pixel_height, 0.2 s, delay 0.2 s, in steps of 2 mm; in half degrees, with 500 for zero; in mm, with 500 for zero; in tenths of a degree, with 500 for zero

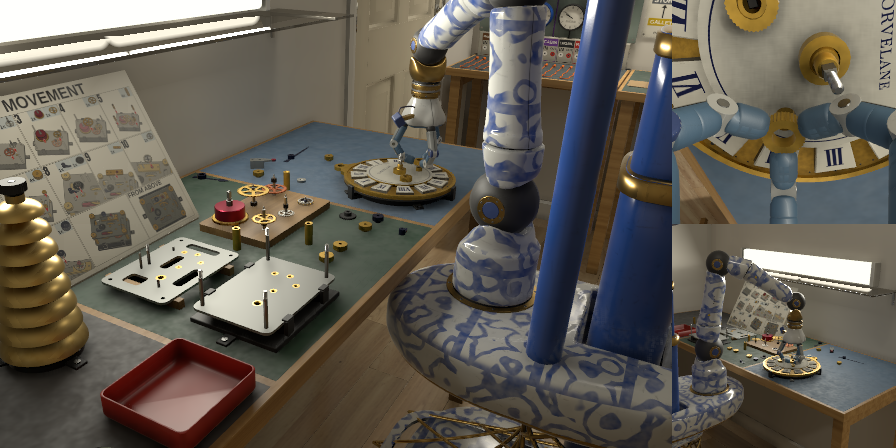R 190 438 1282, 0 100 0, -31 -1 95, 20, tips 0 -18 132, 16 9 132, -15 9 131. Base. Camera 1269, 1 41 91, 100 -2 0

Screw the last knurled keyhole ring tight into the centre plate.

R418167411500500500485t500505497i493496496m507496495 B500500500
